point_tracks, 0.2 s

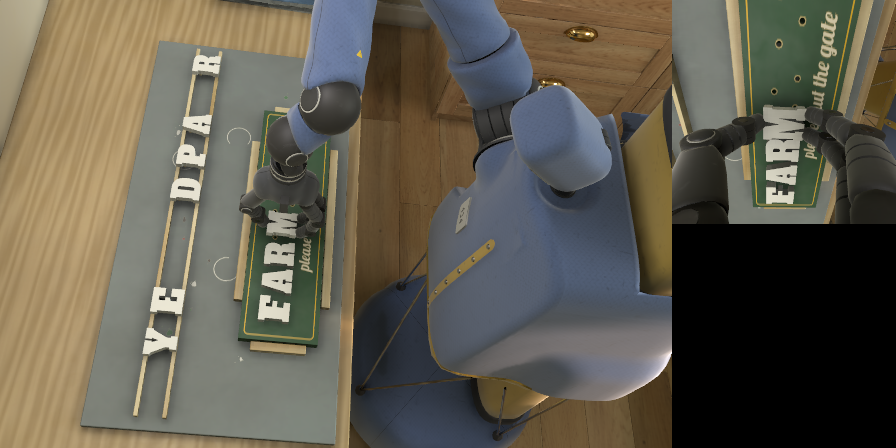R -99 -5 1358, -11 46 88, 99 11 7, 49, tips 0 -36 176, 15 35 178, -15 35 178. Base. Camera 1268, 13 -46 -88
0: (285.0, 187.3, 1.253)
1: (263.0, 218.2, 1.356)
2: (300.0, 222.3, 1.361)
3: (0.000, -0.036, 0.176)
4: (0.015, 0.035, 0.178)
5: (-0.015, 0.035, 0.178)
base: (0.000, 0.000, 0.000)

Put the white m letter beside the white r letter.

0: (284.7, 187.6, 1.254)
1: (266.9, 219.0, 1.357)
2: (296.1, 222.1, 1.361)
3: (0.000, -0.026, 0.174)
4: (0.015, 0.028, 0.176)
5: (-0.015, 0.028, 0.176)
